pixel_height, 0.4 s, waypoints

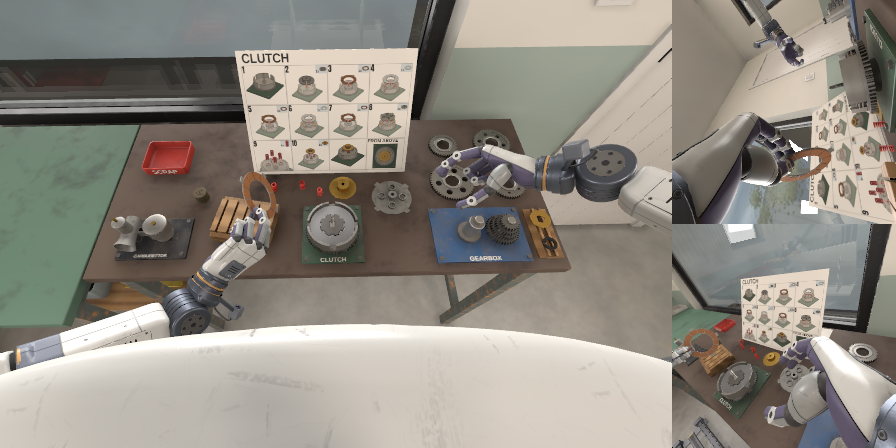R 230 490 347, -74 64 -21, -28 0 96, 65, tips 15 7 125, 24 87 126, 6 87 126, -10 40 66, -21 39 60. L -162 539 309, 7 2 100, -88 48 5, 0, tips 15 -40 124, 23 -54 125, 6 -54 125, -10 -42 56, -22 -42 51. Base. Head -1 62. Camera 692, 0 88 47, 100 0 0

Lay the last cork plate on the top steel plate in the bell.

R453186201500500500501t500500500i500500500m500501500r500500500l500500500 L287218149492490450500t501487495i499507497m500505498r500500500l500500500
